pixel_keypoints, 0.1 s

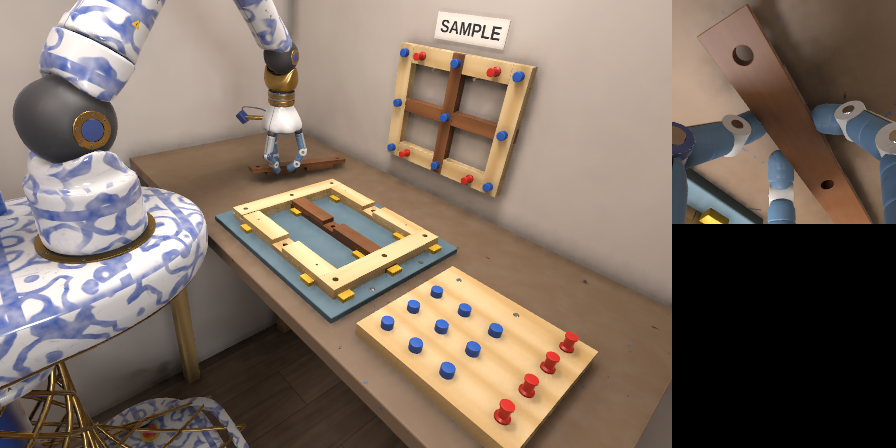R -131 -141 997, -6 86 51, 49 -42 77, 29, tips 0 -21 144, 24 14 147, -17 8 145. Base. Camera 1276, 6 -86 -51

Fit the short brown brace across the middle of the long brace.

R443323484442402493449394481t500506498i484488493m510503497 B500500500
